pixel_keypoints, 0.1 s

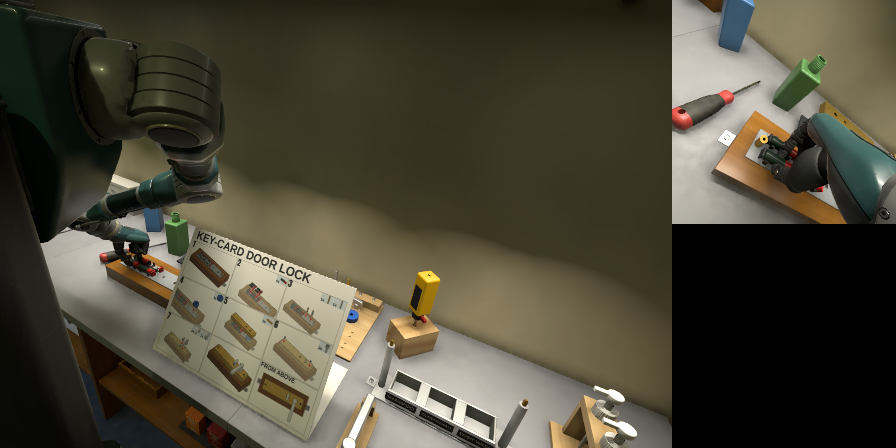R -602 108 961, -13 89 43, 47 -33 82, 2, tips 16 34 124, 16 57 125, 7 45 62, -10 43 56, -22 42 51. Base. Camera 637, 11 -90 -42

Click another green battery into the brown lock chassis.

R292499500297554504301551497t502517494i502485494m500500501r500500500l500500500 B500500500
